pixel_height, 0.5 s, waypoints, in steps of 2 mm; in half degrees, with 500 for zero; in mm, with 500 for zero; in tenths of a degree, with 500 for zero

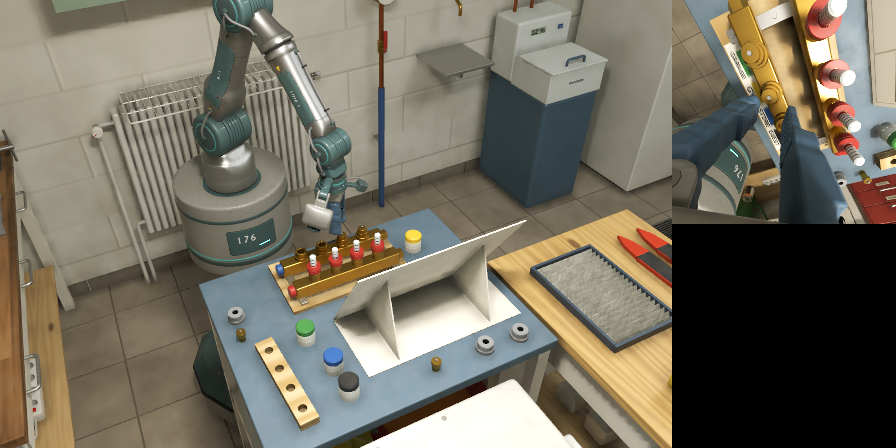R -49 986 1212, 0 100 0, -22 0 -98, 31. Base. Camera 1973, -3 63 78, 100 5 0

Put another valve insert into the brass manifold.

R279263489500496501500 B500500500
